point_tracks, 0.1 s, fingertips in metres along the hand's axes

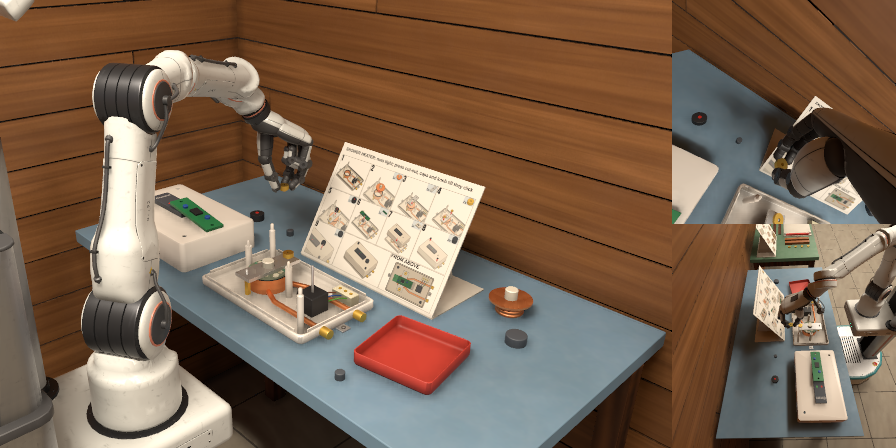R -129 -99 1657, -3 92 39, 78 -23 58, 14, tips 21 50 176, 34 84 178, 8 88 177, -14 61 79, -31 59 73. Base. Camera 787, 2 -91 -41
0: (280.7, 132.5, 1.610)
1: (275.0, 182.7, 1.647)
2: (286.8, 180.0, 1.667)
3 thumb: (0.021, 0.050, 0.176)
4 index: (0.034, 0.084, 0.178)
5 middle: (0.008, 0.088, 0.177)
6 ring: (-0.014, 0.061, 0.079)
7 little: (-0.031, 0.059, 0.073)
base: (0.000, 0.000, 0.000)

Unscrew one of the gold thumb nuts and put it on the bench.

0: (290.8, 120.4, 1.654)
1: (287.9, 169.0, 1.697)
2: (294.2, 167.2, 1.710)
3 thumb: (0.023, 0.066, 0.171)
4 index: (0.032, 0.076, 0.175)
5 middle: (0.008, 0.079, 0.174)
6 ring: (-0.014, 0.062, 0.079)
